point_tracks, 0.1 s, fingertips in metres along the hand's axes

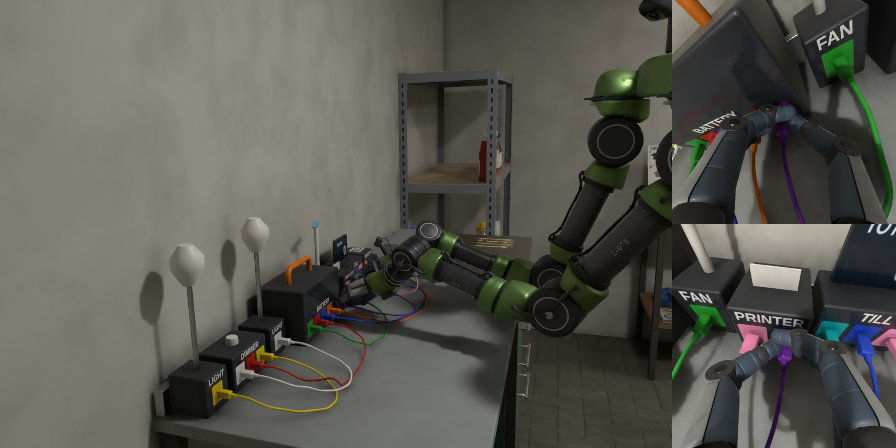R 61 161 1604, -82 45 35, 21 -34 92, 0, tips 0 -9 142, 12 -5 140, -12 16 146. L 18 200 1436, -85 45 26, 44 38 81, 0, tips 0 10 143, 12 3 141, -12 -18 146. Base. Camera 526, -4 -98 -20
0: (392.5, 261.7, 1.562)
1: (355.8, 280.9, 1.595)
2: (357.0, 277.8, 1.613)
3 thumb: (0.000, -0.009, 0.142)
4 index: (0.012, -0.005, 0.140)
5 middle: (-0.012, 0.016, 0.146)
10: (383.0, 281.3, 1.406)
11: (343.6, 302.3, 1.444)
12: (340.2, 300.2, 1.428)
13 thumb: (0.000, 0.010, 0.143)
14 index: (0.012, 0.003, 0.141)
15 middle: (-0.012, -0.018, 0.146)
base: (0.000, 0.000, 0.000)

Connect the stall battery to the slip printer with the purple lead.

0: (394.6, 260.3, 1.561)
1: (357.7, 279.9, 1.592)
2: (359.2, 276.2, 1.614)
3 thumb: (0.000, -0.012, 0.144)
4 index: (0.012, 0.010, 0.144)
5 middle: (-0.012, 0.014, 0.146)
10: (384.6, 280.2, 1.401)
11: (345.7, 301.8, 1.443)
12: (340.9, 298.8, 1.420)
13 thumb: (0.000, 0.014, 0.145)
14 index: (0.012, -0.012, 0.146)
15 middle: (-0.012, -0.015, 0.146)
